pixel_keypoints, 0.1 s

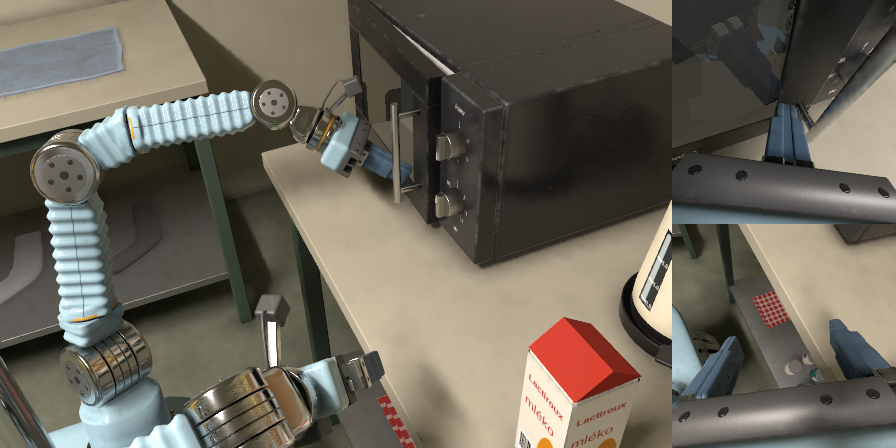R -4 174 741, 33 5 94, 89 -36 -29, 94. L 103 -81 1032, 88 45 12, -21 61 -76, 0. Camera 670, -9 -78 -62

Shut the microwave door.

R453760499451750500540707500 L505368499572423503573413503
